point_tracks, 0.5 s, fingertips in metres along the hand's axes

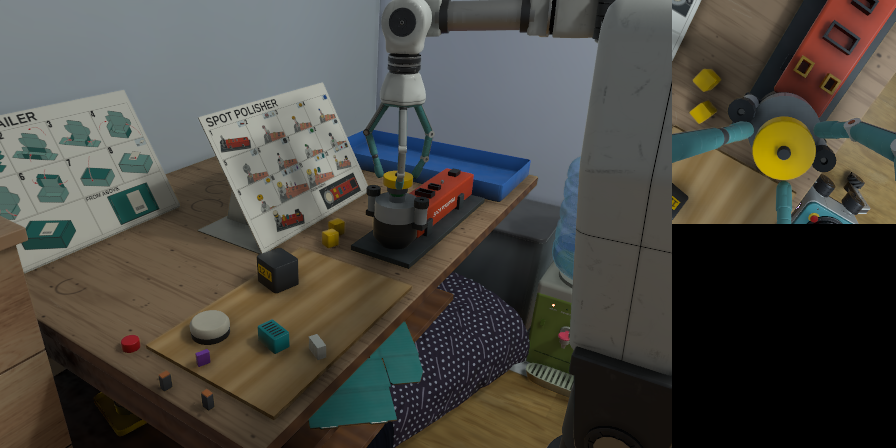R 123 -95 1088, 0 90 43, 84 23 -48, 65, tips 0 -39 200, 34 19 199, -34 20 199. Base. Camera 1297, 0 -90 -44
0: (400.4, 115.3, 1.036)
1: (378.2, 171.1, 1.109)
2: (417.0, 179.4, 1.067)
3 thumb: (0.000, -0.039, 0.200)
4 index: (0.034, 0.019, 0.199)
5 middle: (-0.034, 0.020, 0.199)
base: (0.000, 0.000, 0.000)

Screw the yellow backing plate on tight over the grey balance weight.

0: (400.5, 115.3, 1.037)
1: (381.6, 180.1, 1.064)
2: (411.5, 170.3, 1.114)
